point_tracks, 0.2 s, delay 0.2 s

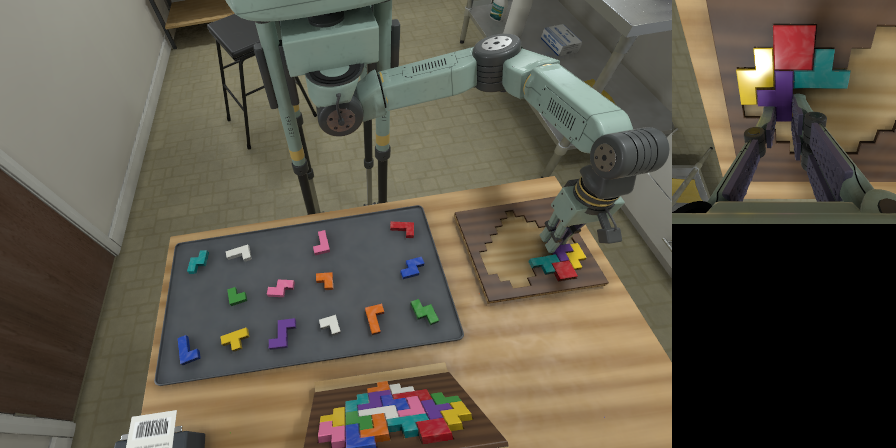R 456 30 728, 9 55 83, -99 16 1, 16. Base. Camera 704, -10 -55 -83
0: (584.6, 202.8, 0.628)
1: (564.6, 236.0, 0.728)
2: (547.1, 238.8, 0.728)
base: (0.000, 0.000, 0.000)

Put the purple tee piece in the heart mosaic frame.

0: (583.6, 203.9, 0.631)
1: (562.1, 237.1, 0.730)
2: (548.0, 239.3, 0.731)
